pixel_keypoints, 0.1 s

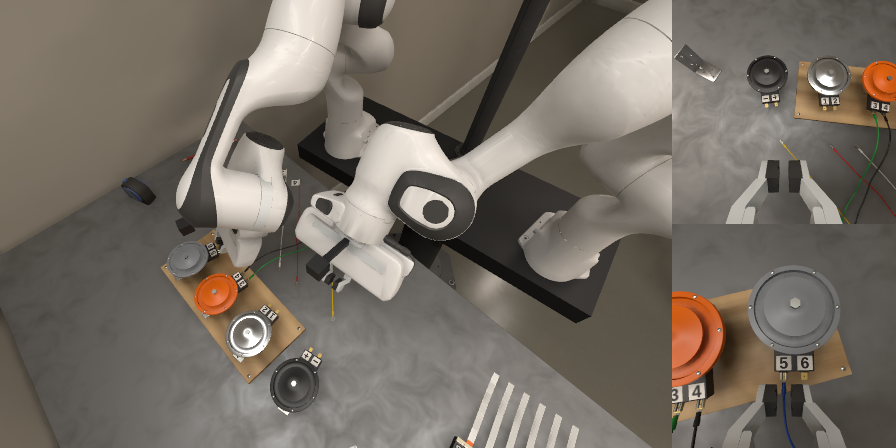R -257 43 731, -47 68 56, -50 -73 47, 12. L -3 98 567, -37 83 42, -78 -53 35, 8. Camera 706, -2 -54 -84

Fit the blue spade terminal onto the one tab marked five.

R403453474391531459381495487 L525498500490574502504590499
